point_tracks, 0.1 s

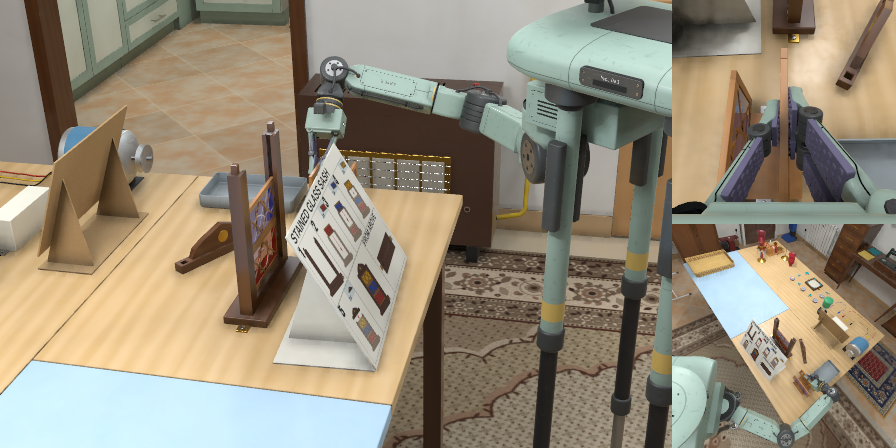R -42 -121 2301, -15 95 -28, -97 -8 24, 6. Base. Camera 1056, -4 -89 -45
0: (324.9, 122.2, 2.335)
1: (322.3, 170.5, 2.298)
2: (311.3, 169.7, 2.304)
base: (0.000, 0.000, 0.000)

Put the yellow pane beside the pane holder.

0: (324.8, 127.7, 2.342)
1: (320.9, 175.9, 2.305)
2: (312.5, 175.3, 2.310)
